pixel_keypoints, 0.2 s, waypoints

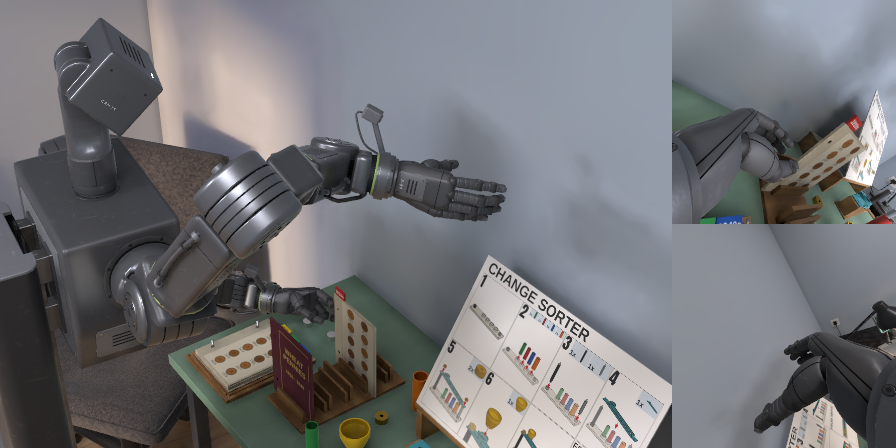R 192 -63 1545, 81 -8 58, 55 42 -72, 81, tips 13 -10 103, 18 89 104, 3 90 105, -11 90 102, -24 88 86. L -20 181 2184, 56 50 -65, -82 31 -48, 15, tips 12 -25 104, 20 -53 105, 5 -53 105, -8 -34 55, -18 -32 50. Base. Camera 2208, -2 -83 -56

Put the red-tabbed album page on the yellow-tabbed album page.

R569437500613410500660452500 L457587500480643499498631500t500500500i500501500m500500500r500500499l500500500 B501500500
